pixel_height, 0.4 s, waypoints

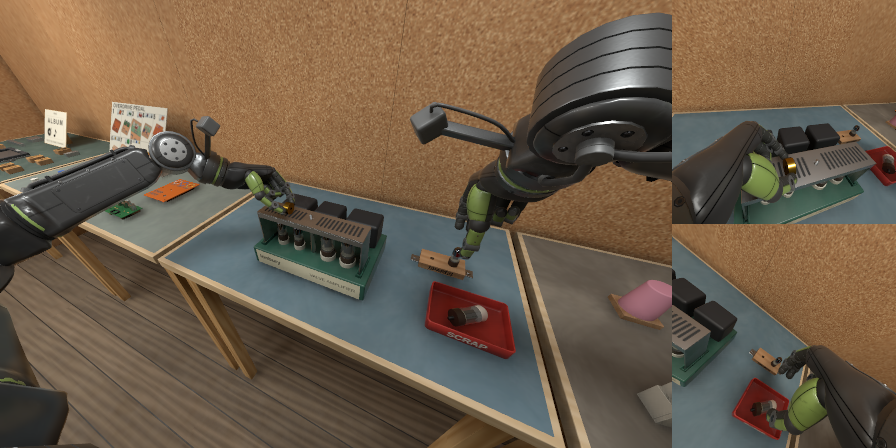R 199 218 263, 0 100 -1, 41 1 91, 53, tips 15 13 124, 24 80 125, 7 81 125, -10 41 66, -21 39 59. L -113 267 431, 64 71 -29, -41 0 -91, 11, tips 15 -29 124, 15 -65 125, 6 -45 62, -11 -42 56, -22 -42 51. Camera 446, 0 60 80, 100 0 0

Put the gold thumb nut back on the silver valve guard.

R466235228500500500501t500500500i500500500m500501500r500500500l500501499 L285204177500500500489t500487496i503513497m500500500r500500500l501500500
